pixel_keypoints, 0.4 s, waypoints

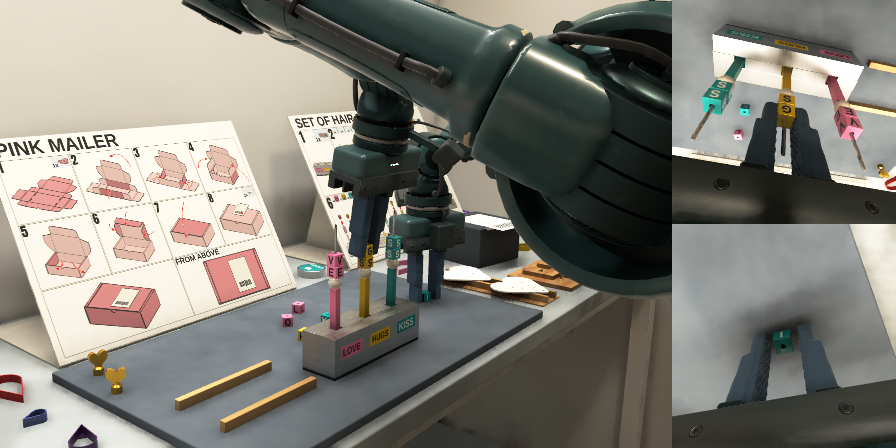R 134 103 1110, -1 98 22, 84 -11 53, 25. L 34 25 882, -14 94 32, -66 16 -73, 13. Base. Camera 370, 1 -98 -22

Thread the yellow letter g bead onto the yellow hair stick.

R590484500580603504595598496 L542386500515536495539526505 B500500500
